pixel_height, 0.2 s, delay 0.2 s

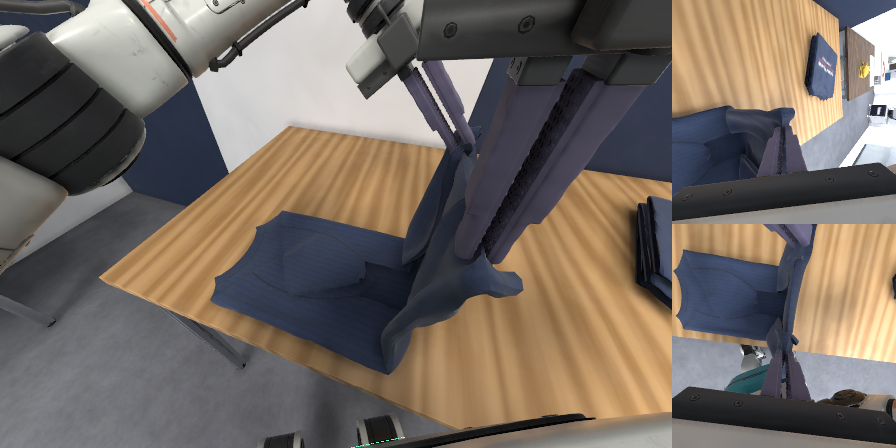R 111 131 113, 8 100 -2, 94 -9 -33, 8. L 167 134 294, 64 73 -23, 69 -68 -24, 7. Base. Head -8 45. Camera 408, 0 71 71, 100 0 0

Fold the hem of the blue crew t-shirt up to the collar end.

R452244265501500503498 L443145263503500509498 B500500500
